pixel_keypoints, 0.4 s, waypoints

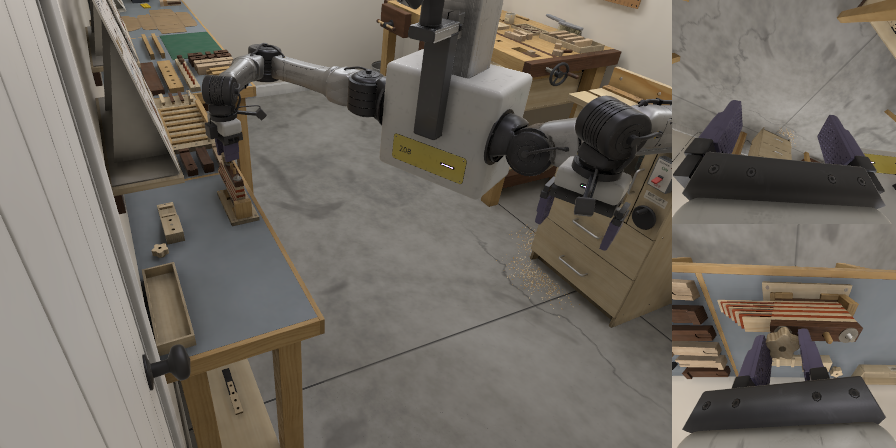R -291 -192 1335, -2 81 59, 59 48 -65, 35. L 390 3 810, -2 81 59, -76 -40 52, 94. Base. Camera 784, 2 -81 -59

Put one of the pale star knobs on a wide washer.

R387331500393391493389395508 L760404500 B501499500
